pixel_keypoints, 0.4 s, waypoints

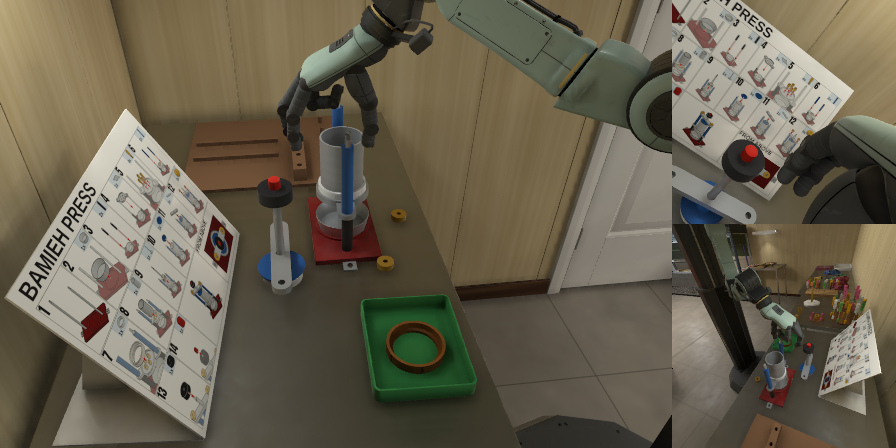R -6 -133 810, 1 79 61, -100 -1 2, 90, tips 20 2 149, 31 110 150, 9 110 150, -13 48 79. Camera 1408, -1 -79 -61

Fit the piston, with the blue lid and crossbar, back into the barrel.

R451274449492389458421395447t500500500i500500500m500500500r500500499
